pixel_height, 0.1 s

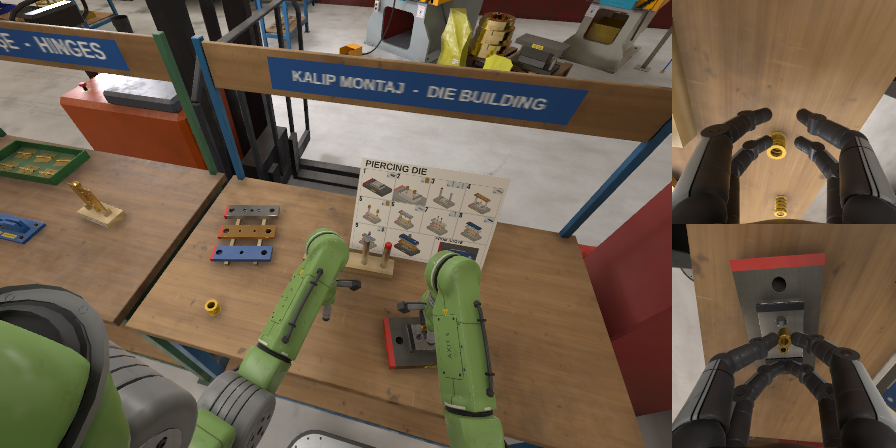R 235 718 276, 11 99 1, 0 -1 100, 11, tips 18 -12 146, 18 15 146, -18 7 146, -18 -4 146. L -44 744 347, -10 100 0, -6 0 -100, 26, tips 18 21 147, 18 -21 146, -18 -21 147, -18 21 147. Base. Camera 820, 0 76 65, 100 0 0

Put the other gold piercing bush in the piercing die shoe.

R428331087499500501489t500506498i500491497m500491496r500509496 L319304075500500500499i500500500m500500500r500499500 B500500500
